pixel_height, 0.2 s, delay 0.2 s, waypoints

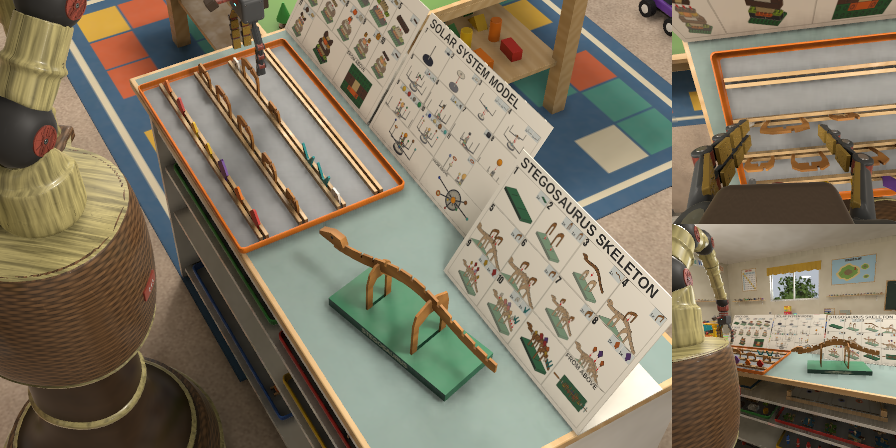R -207 1365 1773, 0 100 -1, 43 -1 -90, 106. Camera 1466, -1 74 67, 100 1 0

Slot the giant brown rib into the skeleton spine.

R250055101500500500500
